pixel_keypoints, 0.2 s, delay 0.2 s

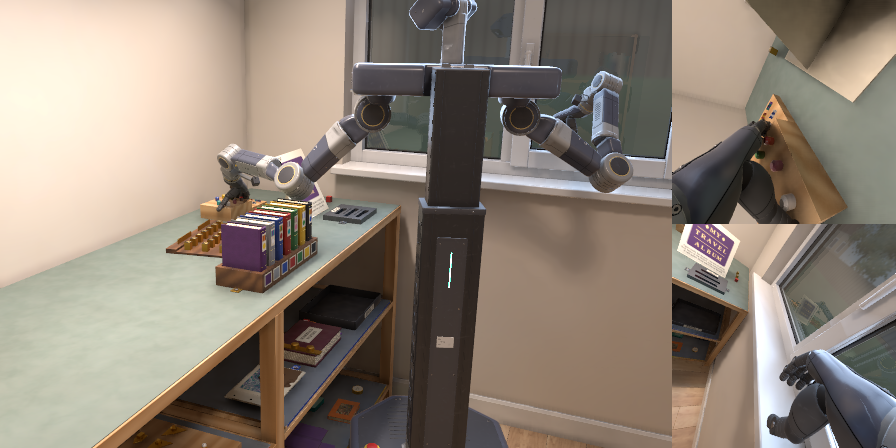R 732 -263 2048, -1 91 41, -60 -33 73, 50, tips 15 14 124, 21 79 125, 4 79 125, -13 80 122, -27 82 109. L -368 -56 2199, -41 84 35, -38 19 -90, 96, tips 14 34 109, 21 -129 107, 4 -125 112, -13 -125 110, -28 -116 93. Base. Camera 590, 2 -96 -28

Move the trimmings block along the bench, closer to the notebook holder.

R728324500732382498712374502t500500500i500501500m500500500r500500500l500500500 L407429500386478499403470500t500501499i500500501m500498499r500499499l500498499 B500500500
